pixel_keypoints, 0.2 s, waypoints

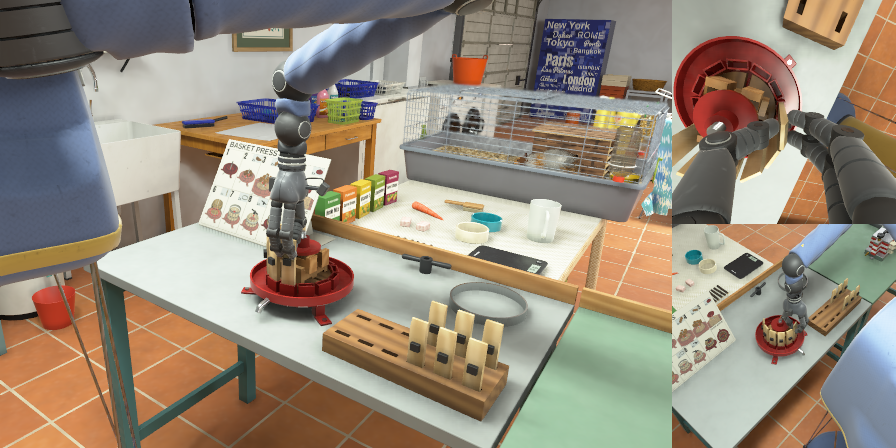R -105 51 1173, -6 96 28, -34 24 -91, 8, tips 0 -17 177, 15 14 178, -15 14 179. Base. Camera 1415, 4 -94 -34

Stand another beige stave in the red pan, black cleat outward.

R457430486458507490452513484t500495500i500506500m500506500
